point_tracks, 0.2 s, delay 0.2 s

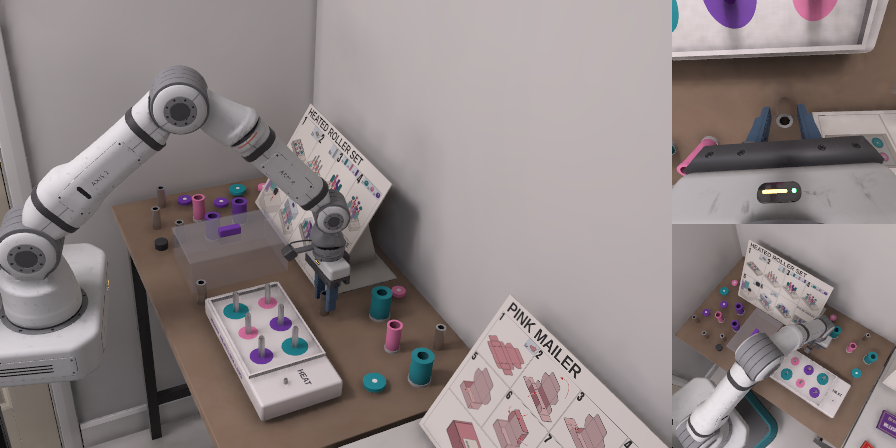R -23 160 1638, -5 83 55, -48 -51 71, 37. Base. Camera 1085, 5 -83 -56
0: (327.0, 252.6, 1.571)
1: (330.7, 305.8, 1.617)
2: (318.0, 290.4, 1.658)
base: (0.000, 0.000, 0.000)

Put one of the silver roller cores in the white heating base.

0: (326.6, 252.8, 1.571)
1: (326.2, 300.9, 1.630)
2: (321.7, 295.4, 1.645)
